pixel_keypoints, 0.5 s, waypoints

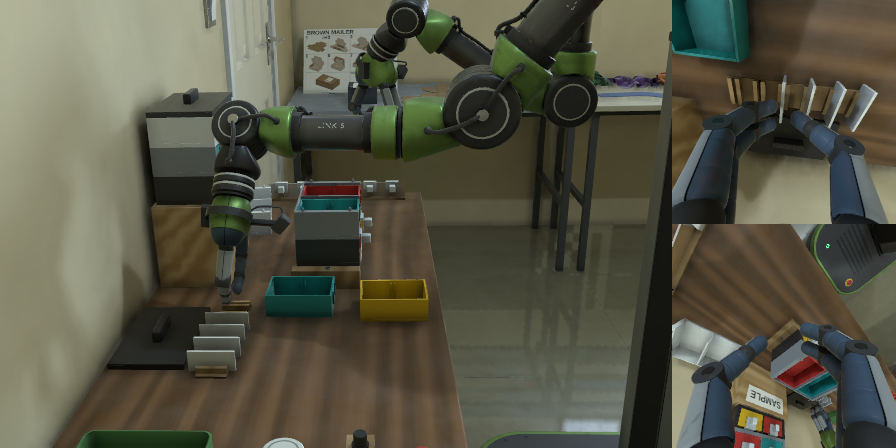R 76 -188 1443, -2 97 25, 74 18 -65, 36, tips 0 -27 146, 12 26 146, -12 26 146. L -161 98 1084, -9 91 41, -5 41 -91, 15, tips 0 16 145, 12 -16 146, -12 -16 146. Base. Camera 542, -3 -94 -35

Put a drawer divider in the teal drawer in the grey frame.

R563242584549322589555328584t500500500i500500500m500500500 L392500510387616508392597511t500500500i500500500m500500500 B500500500
